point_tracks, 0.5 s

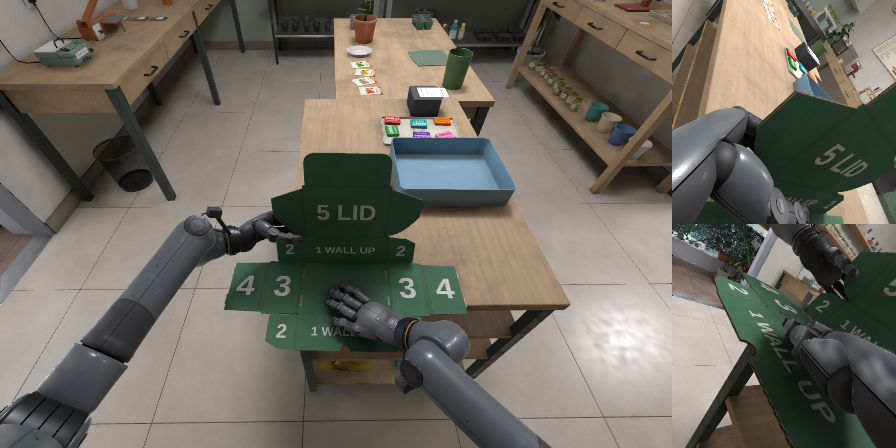R 48 250 714, -30 52 80, -68 -71 20, 29, tips 58 103 74, 33 142 95, 6 155 99, -22 147 93. L -85 16 715, 98 18 -2, -11 49 -86, 45, tips 17 -16 124, 26 -77 124, 6 -78 125, -15 -79 121. Base. Head 0 49. Camera 1439, 0 -66 -75
0: (377.5, 317.1, 0.618)
1: (363.5, 340.0, 0.709)
2: (348.7, 323.4, 0.719)
3: (0.058, 0.103, 0.074)
4: (0.033, 0.142, 0.095)
5: (0.006, 0.155, 0.099)
6: (-0.022, 0.147, 0.093)
10: (247.3, 220.4, 0.718)
11: (295.0, 237.3, 0.687)
12: (301.0, 222.8, 0.744)
13: (0.017, -0.016, 0.124)
14: (0.026, -0.077, 0.124)
15: (0.006, -0.078, 0.125)
16: (-0.015, -0.079, 0.121)
base: (0.000, 0.000, 0.000)
head: (0.000, 0.850)

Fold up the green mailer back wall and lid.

0: (376.3, 317.8, 0.626)
1: (361.9, 340.6, 0.715)
2: (351.7, 329.4, 0.724)
3: (0.058, 0.104, 0.074)
4: (0.033, 0.142, 0.097)
5: (0.006, 0.143, 0.112)
6: (-0.021, 0.138, 0.104)
10: (242.9, 241.5, 0.690)
11: (291.9, 265.5, 0.671)
12: (299.0, 240.7, 0.708)
13: (0.017, -0.015, 0.124)
14: (0.026, -0.076, 0.125)
15: (0.006, -0.077, 0.125)
16: (-0.015, -0.077, 0.121)
